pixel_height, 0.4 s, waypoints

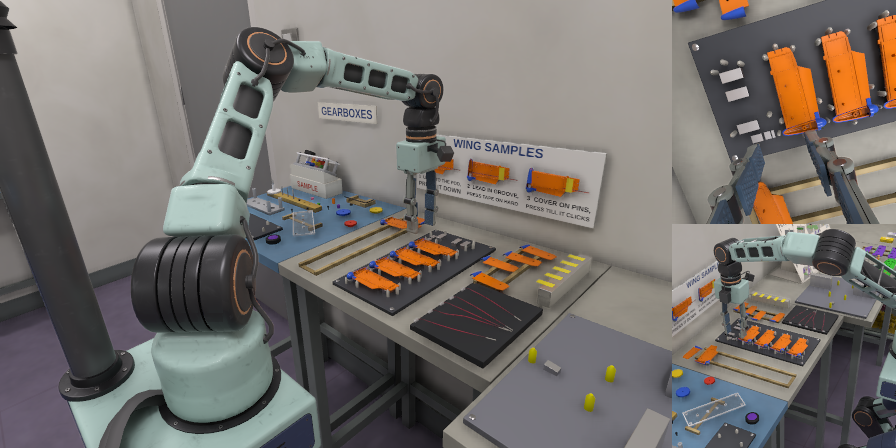R 167 368 889, 1 100 0, -76 0 -65, 49. Base. Camera 423, -3 38 92, 100 7 0

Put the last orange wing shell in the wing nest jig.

R403206050501494500500 B500500500
